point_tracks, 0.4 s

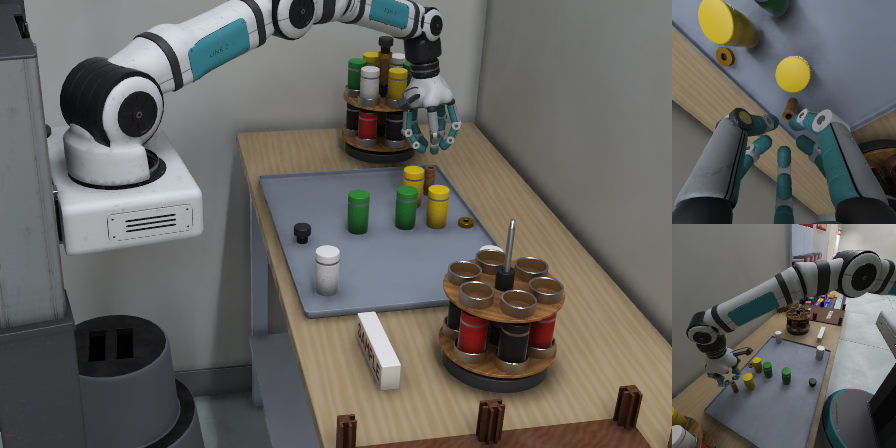R 201 -168 1981, 13 91 40, -6 -40 92, 32, tips 0 -24 147, 22 -7 146, 14 19 146, -14 19 146, -22 -7 146. Base. Camera 873, 3 -89 -46
0: (425.8, 87.6, 1.933)
1: (433.1, 146.8, 1.957)
2: (429.4, 138.9, 2.004)
3: (0.000, -0.024, 0.147)
4: (0.022, -0.007, 0.146)
5: (0.014, 0.019, 0.146)
6: (-0.014, 0.019, 0.146)
7: (-0.022, -0.007, 0.146)
base: (0.000, 0.000, 0.000)

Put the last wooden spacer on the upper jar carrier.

0: (424.6, 102.3, 1.946)
1: (431.8, 160.9, 1.971)
2: (428.2, 152.8, 2.018)
4: (0.023, -0.007, 0.147)
5: (0.013, 0.019, 0.146)
7: (-0.023, -0.008, 0.146)
